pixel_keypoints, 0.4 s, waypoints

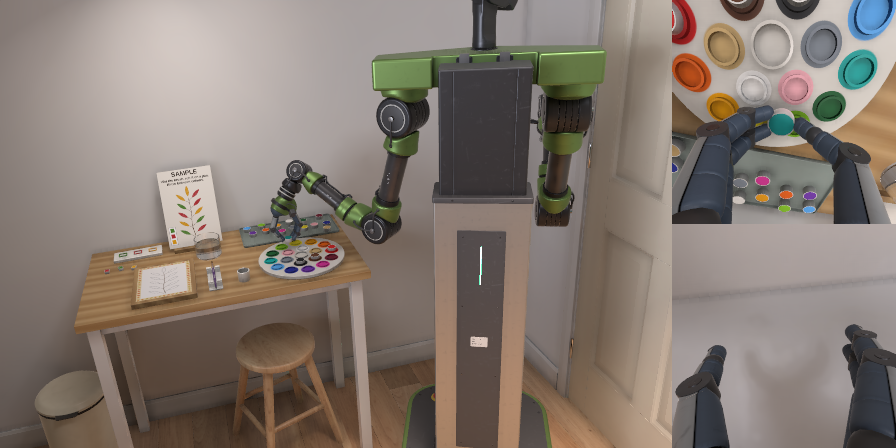R 744 -378 2213, 21 -29 93, -5 -96 -28, 126, tips 0 -75 146, 12 74 147, -12 74 147. L -170 44 2151, 8 91 40, -92 23 -33, 21, tips 0 18 144, 12 -20 146, -12 -20 146. Base. Camera 1746, -7 -91 -40

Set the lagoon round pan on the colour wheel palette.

R708348500704372500706311500t500500500i500500500m500500500 L430487465430536467437534465t500489496i500509497m500510497 B500500500
